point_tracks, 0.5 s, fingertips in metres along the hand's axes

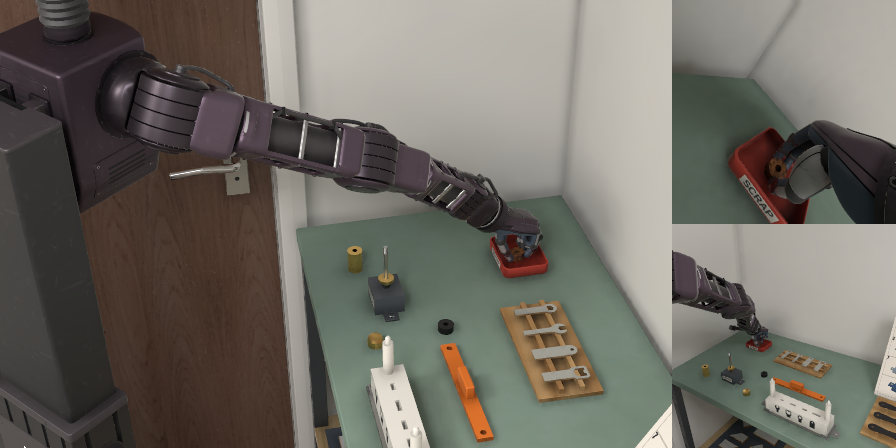R 318 49 1951, 17 78 61, 90 -37 22, 18, tips 11 22 104, 20 54 106, 5 52 105, -8 36 47, -18 35 43. Base. Camera 2041, -4 -82 -57
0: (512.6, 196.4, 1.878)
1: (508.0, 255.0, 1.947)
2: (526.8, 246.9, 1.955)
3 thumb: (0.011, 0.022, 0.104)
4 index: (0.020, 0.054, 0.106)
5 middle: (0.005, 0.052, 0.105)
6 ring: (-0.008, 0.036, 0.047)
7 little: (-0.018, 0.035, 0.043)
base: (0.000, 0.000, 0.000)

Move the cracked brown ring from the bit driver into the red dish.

0: (512.4, 195.9, 1.878)
1: (503.2, 256.5, 1.944)
2: (530.8, 244.4, 1.957)
3 thumb: (0.012, 0.014, 0.105)
4 index: (0.020, 0.064, 0.105)
5 middle: (0.005, 0.061, 0.105)
6 ring: (-0.008, 0.035, 0.050)
7 little: (-0.018, 0.033, 0.045)
